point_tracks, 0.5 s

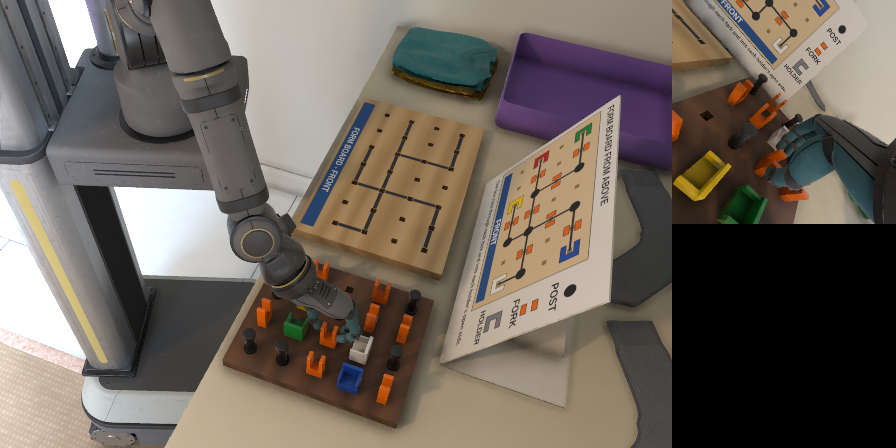R -8 152 860, -6 65 76, 94 29 -17, 26, tips 13 21 104, 18 59 105, 4 59 105. Base. Camera 1573, 6 -65 -76
0: (334.0, 279.4, 0.769)
1: (314.7, 321.9, 0.864)
2: (344.0, 331.8, 0.856)
3: (0.013, 0.021, 0.104)
4: (0.018, 0.059, 0.105)
5: (0.004, 0.059, 0.105)
base: (0.000, 0.000, 0.000)

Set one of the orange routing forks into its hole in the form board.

0: (333.2, 279.5, 0.769)
1: (319.9, 324.0, 0.862)
2: (337.3, 329.9, 0.857)
3: (0.013, 0.026, 0.104)
4: (0.018, 0.054, 0.104)
5: (0.004, 0.056, 0.104)
